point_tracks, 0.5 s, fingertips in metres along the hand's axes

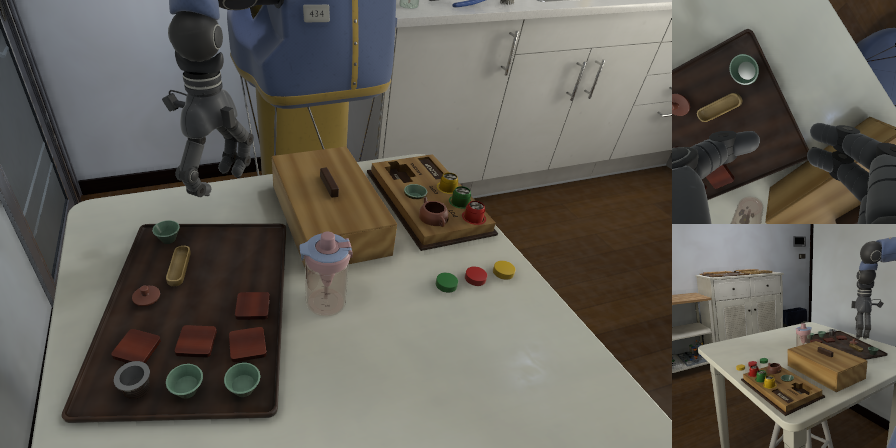R -217 -80 908, -2 78 62, 44 -55 71, 55, tips 0 -39 164, 15 39 166, -15 38 165. Camera 636, 3 -78 -62
0: (208.3, 120.4, 0.834)
1: (204.8, 189.9, 0.882)
2: (229.5, 170.0, 0.935)
3 thumb: (0.000, -0.039, 0.164)
4 index: (0.015, 0.039, 0.166)
5 middle: (-0.015, 0.038, 0.165)

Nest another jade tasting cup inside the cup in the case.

0: (151.4, 151.7, 0.838)
1: (150.2, 219.1, 0.886)
2: (177.9, 197.9, 0.939)
4 index: (0.015, 0.038, 0.166)
